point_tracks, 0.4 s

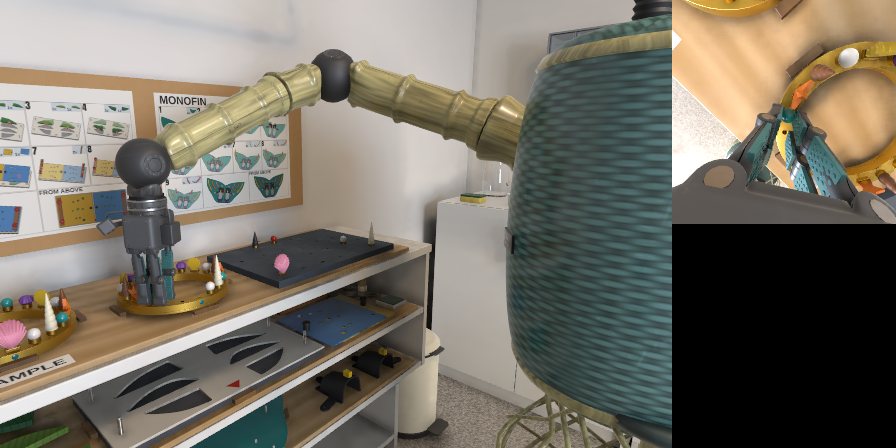R -325 124 776, 0 98 21, 13 -21 97, 16. Base. Camera 1162, 0 -98 -21
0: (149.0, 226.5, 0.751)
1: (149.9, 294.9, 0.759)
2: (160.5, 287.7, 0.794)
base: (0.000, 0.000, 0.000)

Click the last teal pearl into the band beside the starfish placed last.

0: (149.0, 229.0, 0.751)
1: (152.5, 295.4, 0.768)
2: (158.4, 291.3, 0.787)
